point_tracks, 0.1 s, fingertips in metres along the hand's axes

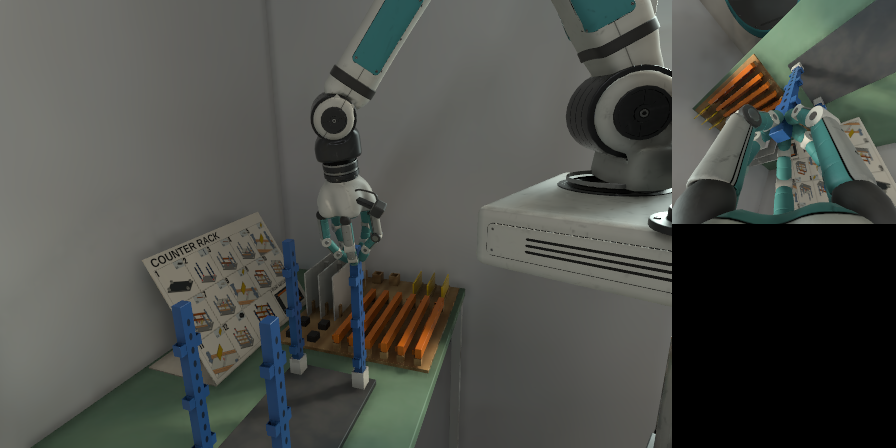R 33 54 778, 15 90 42, -91 -4 41, 12, tips 0 -14 146, 14 -5 147, 7 11 146, -8 11 145, -16 -5 147. Base. Camera 1368, -5 -96 -26
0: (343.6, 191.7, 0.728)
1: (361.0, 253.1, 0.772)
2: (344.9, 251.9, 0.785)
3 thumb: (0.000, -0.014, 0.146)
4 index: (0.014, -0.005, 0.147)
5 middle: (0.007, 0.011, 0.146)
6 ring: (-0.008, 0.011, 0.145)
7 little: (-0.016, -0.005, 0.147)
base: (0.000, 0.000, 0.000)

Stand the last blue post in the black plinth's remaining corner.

0: (343.7, 192.5, 0.728)
1: (366.7, 254.2, 0.768)
2: (339.7, 252.2, 0.789)
3 thumb: (0.000, -0.036, 0.151)
4 index: (0.044, -0.016, 0.151)
5 middle: (0.026, 0.027, 0.151)
6 ring: (-0.027, 0.028, 0.151)
7 little: (-0.044, -0.016, 0.151)
